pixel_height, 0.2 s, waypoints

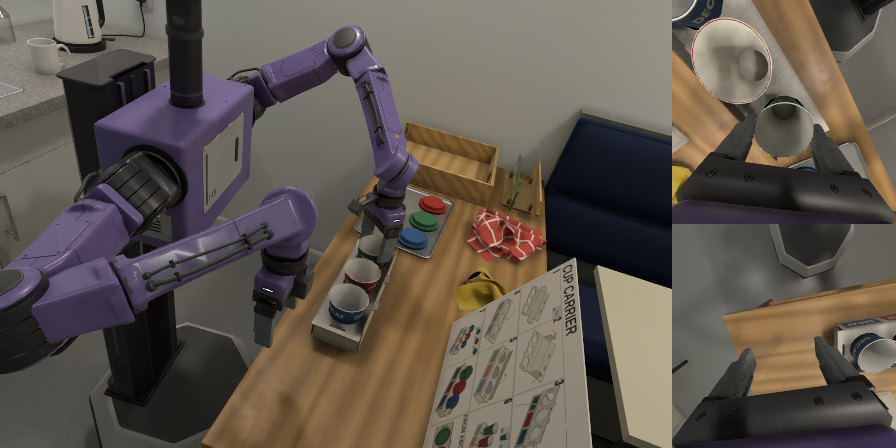R -8 576 522, 0 100 0, 34 0 94, 82. L 191 643 835, 0 100 0, -43 0 91, 74. Base. Camera 739, 9 58 81, 99 -15 0

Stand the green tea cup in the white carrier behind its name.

R276318162 L374246092499500500513
